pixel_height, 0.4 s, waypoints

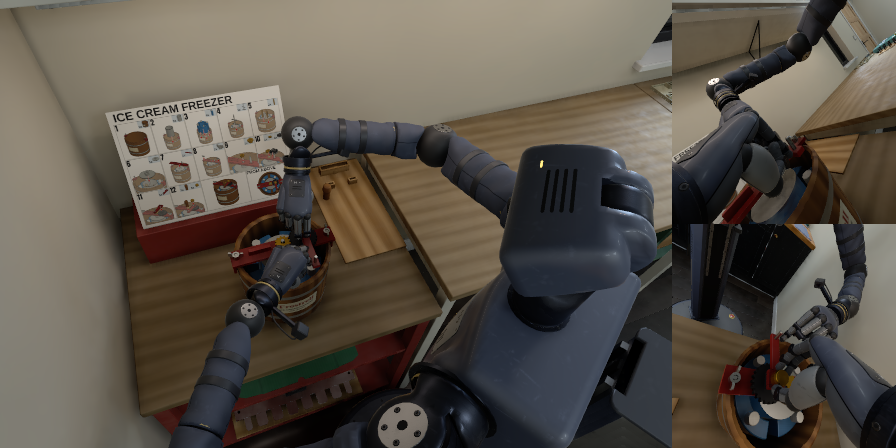R -29 811 632, 0 100 0, 0 0 -100, 19, tips 15 29 124, 23 64 125, 6 63 125, -10 40 63, -21 39 57. L -14 828 542, 31 74 59, -34 67 -66, 0, tips 21 -44 80, 17 -47 124, 6 -44 74, -10 -40 67, -22 -39 60. Base. Camera 1063, 5 78 62, 100 -6 0

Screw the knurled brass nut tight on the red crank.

R302226253500532500485t501511497i499494499m500494497r500500495l500501497 L307262235t501499500i500498501m500500501r500500500l499500501
